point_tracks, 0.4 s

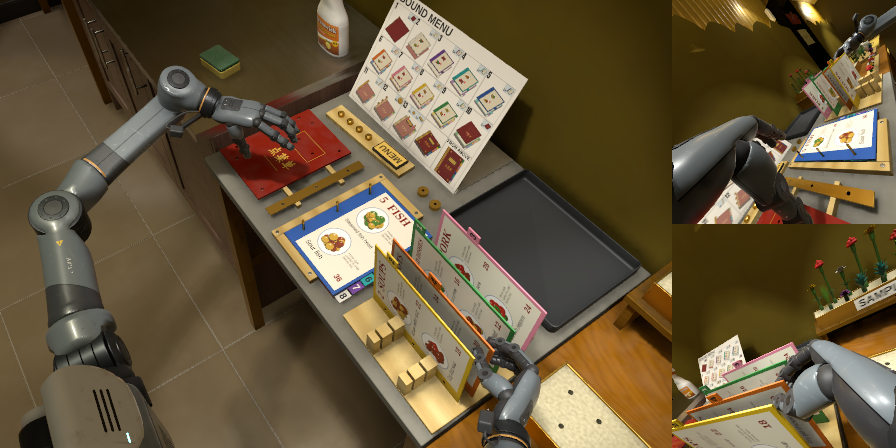R 238 201 929, -37 -47 80, 91 -36 21, 8, tips 17 35 124, 25 60 124, 6 59 125, -14 60 121. L -145 -164 1260, 49 60 63, -85 16 50, 96, tips 17 13 122, 29 -106 123, 6 -107 125, -18 -107 121. Base. Camera 1042, -1 -61 -79
0: (534.7, 404.9, 0.833)
1: (478.3, 353.9, 0.926)
2: (493.4, 346.9, 0.932)
3: (0.017, 0.035, 0.124)
4: (0.025, 0.060, 0.124)
5: (0.006, 0.059, 0.125)
6: (-0.014, 0.060, 0.121)
10: (233.7, 105.6, 1.184)
11: (246.1, 152.5, 1.289)
12: (289.1, 140.2, 1.231)
13: (0.017, 0.013, 0.122)
14: (0.029, -0.106, 0.123)
15: (0.006, -0.107, 0.125)
16: (-0.018, -0.107, 0.121)
base: (0.000, 0.000, 0.000)

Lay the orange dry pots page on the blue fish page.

0: (534.7, 404.8, 0.833)
1: (480.5, 352.9, 0.927)
2: (491.3, 347.8, 0.931)
3: (0.017, 0.040, 0.124)
4: (0.025, 0.056, 0.124)
5: (0.006, 0.053, 0.125)
6: (-0.014, 0.055, 0.121)
10: (233.7, 105.6, 1.185)
11: (246.1, 152.5, 1.289)
12: (289.0, 140.2, 1.231)
